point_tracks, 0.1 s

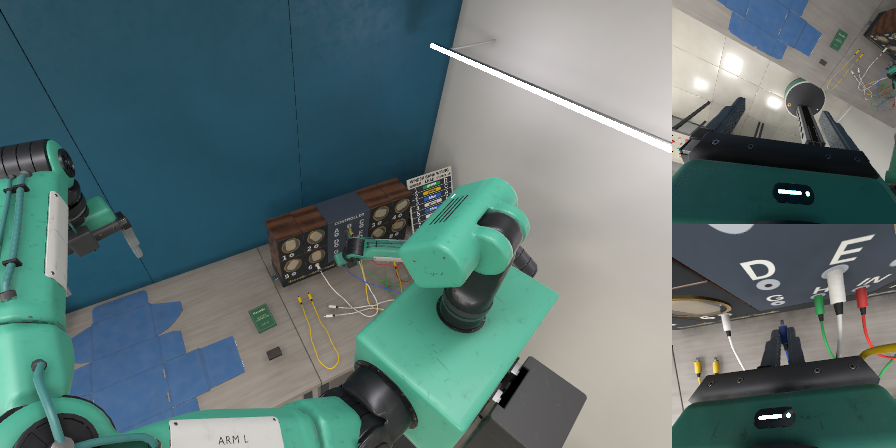R 28 159 1537, -23 32 92, 89 -32 33, 11. L -404 76 632, -1 71 70, 71 -49 50, 110. Base. Camera 1283, 1 -71 -70
0: (349.1, 254.0, 1.427)
1: (338.3, 262.3, 1.532)
2: (344.8, 259.8, 1.542)
10: (65.5, 216.9, 0.548)
11: (137.8, 247.7, 0.665)
12: (59.6, 289.1, 0.600)
base: (0.000, 0.000, 0.000)

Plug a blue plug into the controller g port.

0: (347.9, 252.9, 1.431)
1: (338.3, 260.8, 1.537)
2: (342.6, 259.2, 1.544)
10: (65.5, 216.9, 0.548)
11: (137.8, 247.7, 0.665)
12: (59.5, 289.0, 0.600)
